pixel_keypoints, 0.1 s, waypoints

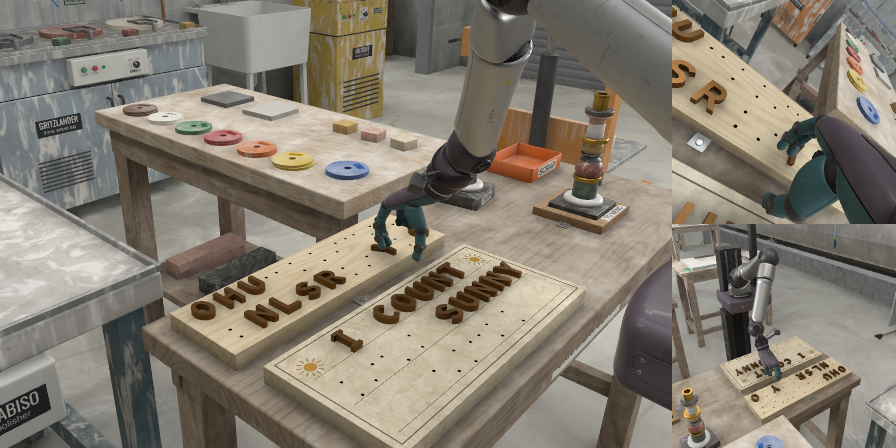R 115 41 1166, -1 91 43, -74 -29 61, 55, tips 15 12 125, 24 81 126, 6 82 126, -10 40 66, -21 39 60. Base. Camera 601, 1 -90 -43

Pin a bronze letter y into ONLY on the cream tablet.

R554425541568526539534506540t500500500i500500500m500501500r500500500l501500499 B500500500
